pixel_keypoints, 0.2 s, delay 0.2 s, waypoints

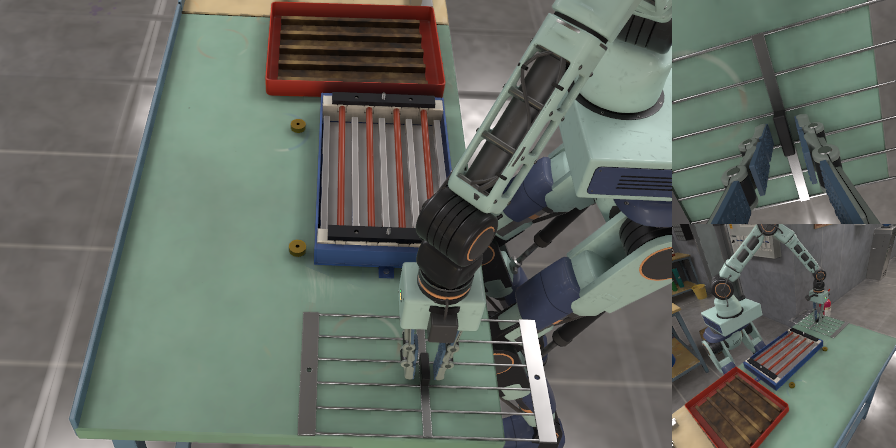R 120 188 1064, -4 66 75, 100 3 2, 27. Base. Camera 941, 4 -66 -75

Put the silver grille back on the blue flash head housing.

R599630499580706500595706500 B500500500
